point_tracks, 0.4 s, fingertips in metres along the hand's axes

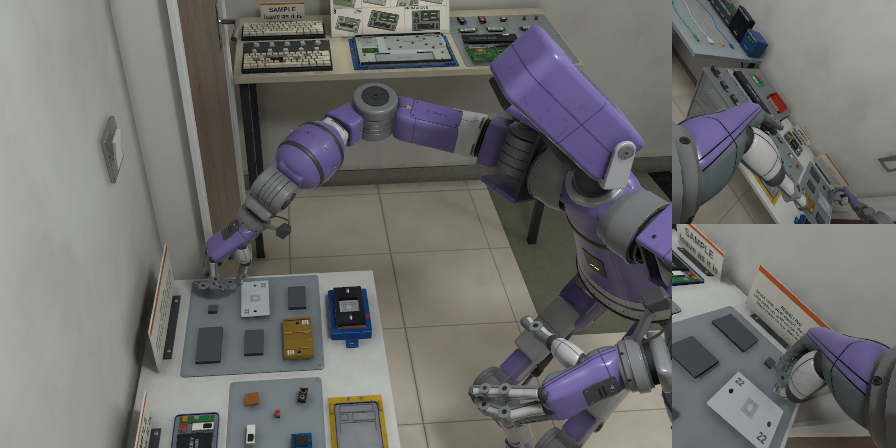R -211 115 1414, 0 78 63, -96 18 -21, 15, tips 15 32 124, 24 62 125, 6 62 125, -10 42 56. L 212 169 883, -65 -19 74, 62 -70 37, 96, tips 15 12 123, 21 -106 124, 4 -106 125, -13 -107 122. Base. Camera 1029, -1 -78 -63
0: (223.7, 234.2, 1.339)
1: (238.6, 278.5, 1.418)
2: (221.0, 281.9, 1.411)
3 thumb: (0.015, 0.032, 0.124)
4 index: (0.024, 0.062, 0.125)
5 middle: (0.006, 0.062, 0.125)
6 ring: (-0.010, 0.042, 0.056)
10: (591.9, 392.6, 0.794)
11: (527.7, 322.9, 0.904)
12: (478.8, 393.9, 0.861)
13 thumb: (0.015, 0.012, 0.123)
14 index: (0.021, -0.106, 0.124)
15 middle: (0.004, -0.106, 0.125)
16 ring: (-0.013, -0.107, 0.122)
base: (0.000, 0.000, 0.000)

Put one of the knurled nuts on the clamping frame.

0: (272.0, 228.2, 1.324)
1: (280.8, 273.6, 1.402)
2: (271.0, 276.4, 1.396)
3 thumb: (0.017, 0.049, 0.119)
4 index: (0.022, 0.053, 0.122)
5 middle: (0.006, 0.054, 0.122)
10: (592.0, 392.4, 0.794)
11: (527.8, 322.8, 0.904)
12: (479.0, 393.8, 0.861)
